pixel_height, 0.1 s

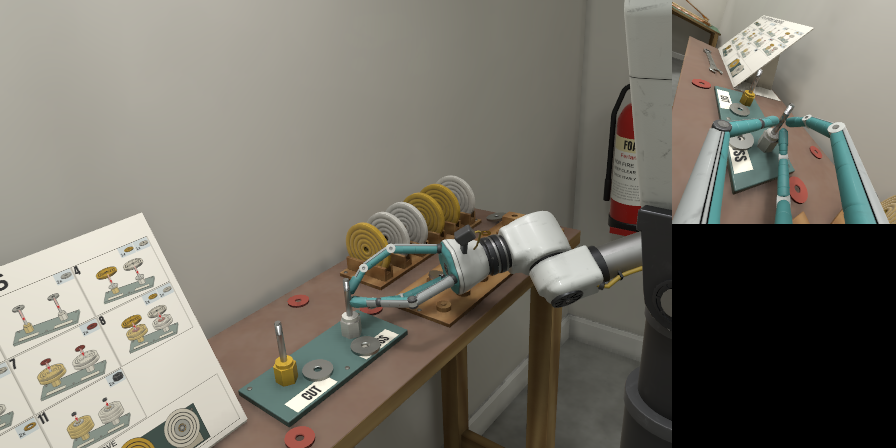R -17 452 771, -98 14 -14, -15 -2 99, 11, tips 0 -16 199, 9 5 200, -10 4 199. Base. Camera 515, -4 39 92, 99 10 0

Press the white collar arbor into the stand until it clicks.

R362278090506499489499t500502500i502501499m499501499 B500500500
